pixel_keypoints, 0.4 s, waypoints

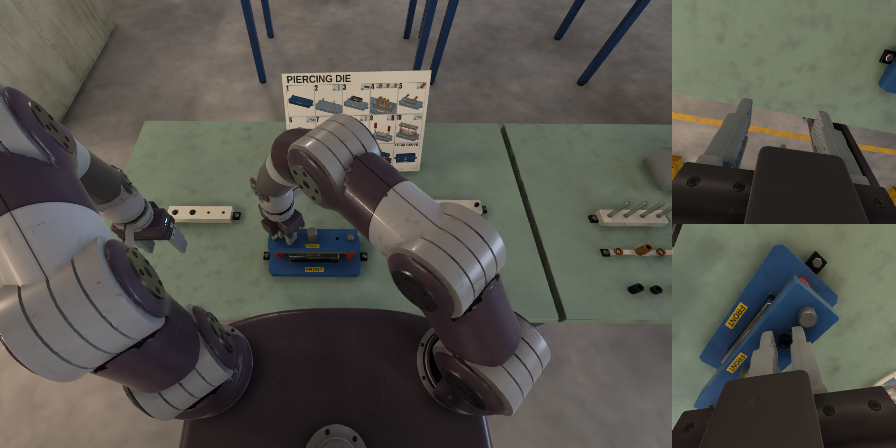R -121 28 828, 1 49 87, -76 -57 33, 18. L -383 49 747, 0 49 87, 100 -1 0, 63. Base. Head -1 61. Camera 1733, 0 -48 -88

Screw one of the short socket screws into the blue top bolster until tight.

R443478500455515509447517492 L303491500348530500312531500 B500500500 E500500
